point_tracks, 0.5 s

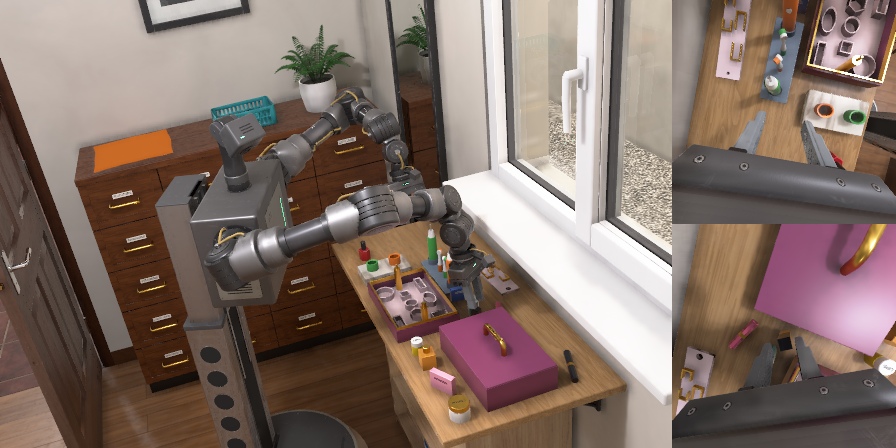R 366 199 1858, 29 89 34, -61 45 -65, 31. L 237 -22 2181, 28 95 15, -94 30 -14, 50. Camera 2047, -15 -87 -47
0: (464.2, 258.9, 1.817)
1: (479.4, 294.0, 1.875)
2: (469.9, 304.1, 1.842)
10: (401.6, 178.3, 2.163)
11: (401.4, 219.1, 2.176)
12: (422.6, 212.3, 2.186)

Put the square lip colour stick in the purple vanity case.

0: (464.6, 267.3, 1.830)
1: (479.8, 302.1, 1.887)
2: (470.2, 312.2, 1.854)
10: (401.6, 178.3, 2.163)
11: (401.5, 219.1, 2.177)
12: (422.6, 212.2, 2.186)
